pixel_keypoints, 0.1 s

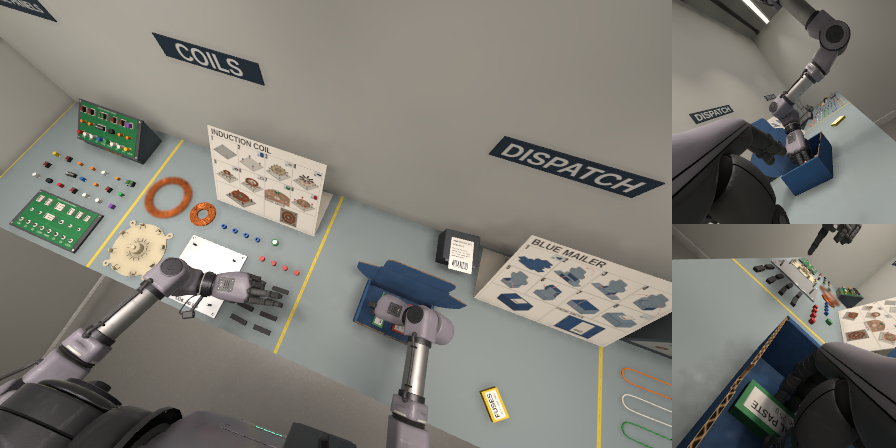R 152 294 857, -1 27 96, -92 -37 10, 31, tips 15 23 124, 22 69 125, 5 69 125, -12 43 56, -28 40 51. L -210 214 737, 56 36 75, -82 12 56, 96, tips 15 12 123, 26 -105 124, 5 -106 125, -11 -40 66, -27 -37 60. Base. Camera 1788, 0 -36 -93

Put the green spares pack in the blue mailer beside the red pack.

R551633503550633503539627502t501506499i500497499m500497499r500499500l500500500 L390599500t500500500i500500500m500501500r500500500l500500500 B500500500
